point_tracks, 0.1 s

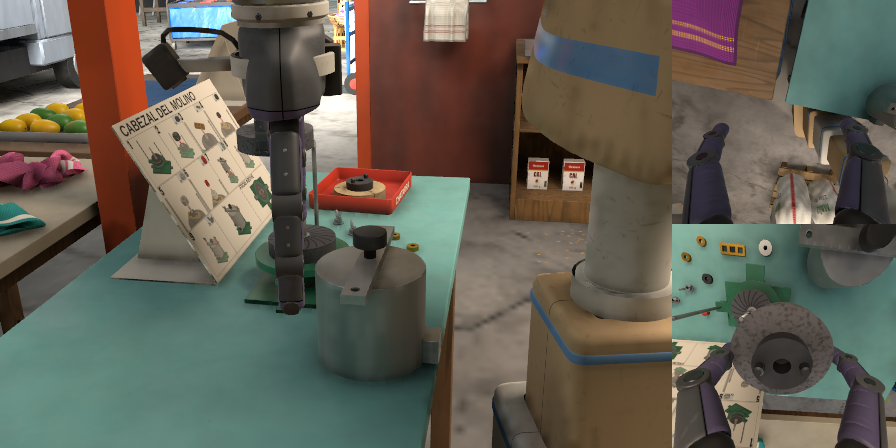R -87 -129 1056, 3 93 35, -17 35 -92, 102, tips 0 -62 146, 0 57 146. L -29 13 509, 3 93 36, -3 -36 93, 126, tips 0 75 146, 0 -74 147. Base. Camera 522, -3 -93 -36
0: (268.7, 47.3, 1.013)
1: (283.7, 123.1, 1.112)
2: (262.8, 143.8, 0.999)
3: (0.000, -0.062, 0.146)
4: (0.000, 0.057, 0.146)
10: (282.6, 66.3, 0.466)
11: (294.7, 206.5, 0.577)
12: (290.1, 288.6, 0.441)
13: (0.000, 0.075, 0.146)
14: (0.000, -0.074, 0.147)
base: (0.000, 0.000, 0.000)

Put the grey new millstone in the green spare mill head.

0: (269.3, 45.5, 1.016)
1: (283.0, 122.6, 1.108)
2: (264.7, 140.3, 1.009)
3: (0.000, -0.018, 0.143)
4: (0.000, -0.007, 0.130)
10: (284.5, 63.1, 0.470)
11: (296.0, 203.6, 0.580)
12: (291.9, 283.4, 0.444)
base: (-0.004, -0.015, -0.055)
